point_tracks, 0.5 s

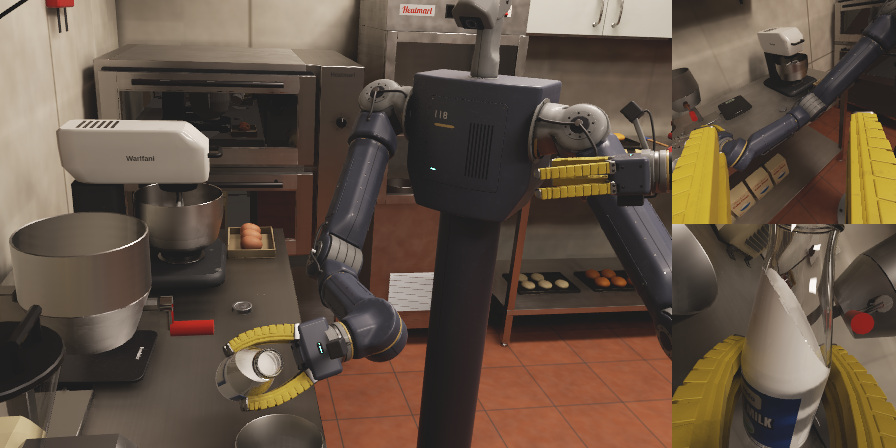R -147 226 929, -90 23 -38, -32 -92 21, 65. L 333 -74 1006, -87 2 48, 47 -19 86, 110. Camera 620, 4 -94 -33
0: (309.9, 350.9, 0.974)
1: (244.5, 403.9, 0.920)
2: (227.9, 348.2, 0.937)
10: (624.7, 172.7, 0.948)
11: (549.7, 172.1, 1.062)
12: (534.5, 182.5, 0.950)

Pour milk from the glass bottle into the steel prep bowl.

0: (311.5, 358.1, 0.970)
1: (242.4, 406.4, 0.930)
2: (231.0, 357.2, 0.927)
10: (623.5, 168.7, 0.951)
11: (547.0, 169.9, 1.048)
12: (536.3, 178.5, 0.971)
